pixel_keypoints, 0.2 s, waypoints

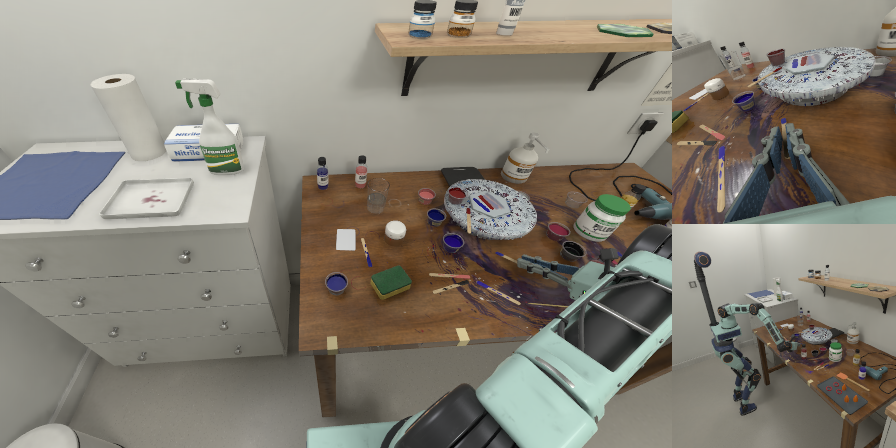R 536 108 832, -51 -22 83, 82 -41 39, 10. Base. Head -4 45. Camera 706, 0 -71 -71

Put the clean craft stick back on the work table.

R736584512685563514689557509 B500500500
